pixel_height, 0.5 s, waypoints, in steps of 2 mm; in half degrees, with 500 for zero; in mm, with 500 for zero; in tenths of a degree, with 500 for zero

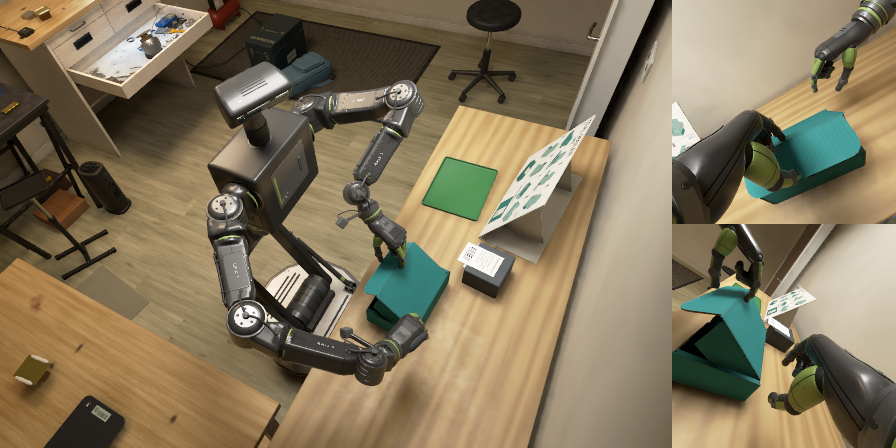R 75 1144 504, 26 92 29, 63 -39 67, 30, tips 15 16 125, 15 77 126, 6 43 74, -10 41 66, -21 39 60. L 38 1119 707, 3 96 -28, -83 19 53, 32, tips 15 -14 125, 15 -80 125, 6 -44 74, -10 -40 66, -21 -39 60. Base. Camera 2138, -8 79 60, 99 11 0

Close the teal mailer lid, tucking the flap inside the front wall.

R433319478488494504499t500500500i500499500m500500500r500500499l500500500 L390261509500500500499t500500500i500501501m500500500r500500500l500500500 B500500500
